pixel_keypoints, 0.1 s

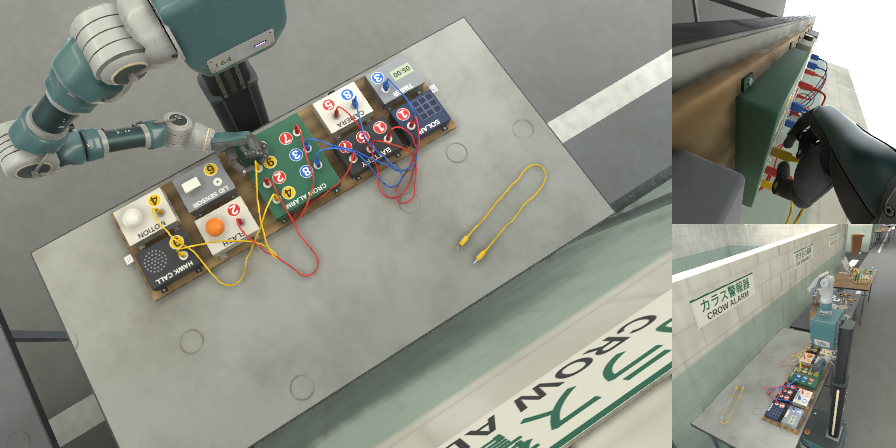R -200 -147 1203, 60 76 24, 75 -64 16, 9, tips 14 30 106, 18 63 108, 7 44 65, -10 42 57, -22 41 52. Base. Camera 1187, 0 -24 -97

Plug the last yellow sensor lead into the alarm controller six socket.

R393360500418421500429409501t502500500i500501499m500500506r500499504l501499504
